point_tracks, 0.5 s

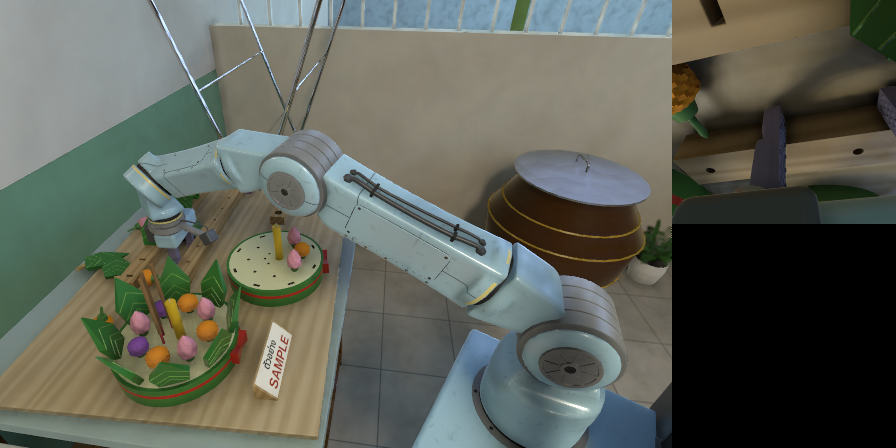R -332 78 804, -1 82 57, 8 -56 82, 60. Base. Camera 547, 1 -83 -56
0: (163.9, 212.5, 0.736)
1: (169.4, 273.0, 0.772)
2: (185.4, 248.4, 0.837)
base: (0.000, 0.000, 0.000)

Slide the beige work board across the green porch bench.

0: (168.5, 212.9, 0.737)
1: (174.0, 273.5, 0.772)
2: (189.8, 248.9, 0.838)
base: (0.000, 0.000, -0.001)
